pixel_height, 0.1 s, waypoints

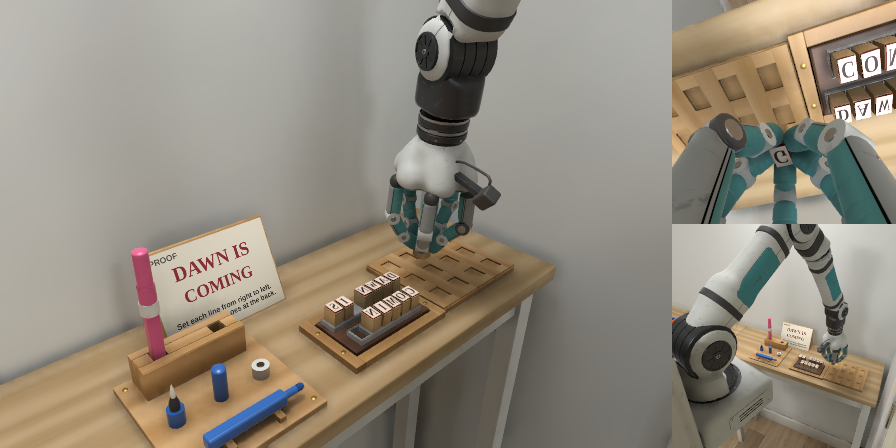R 121 339 627, -4 99 10, -87 -9 49, 13, tips 0 -15 146, 11 -3 145, 8 10 144, -9 14 146, -14 -4 146. Base. Camera 420, 0 45 89, 100 -1 0

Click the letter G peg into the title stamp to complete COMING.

R396260081500498500487t500517490i484504489m489488489r512478484l521508486 B500500500
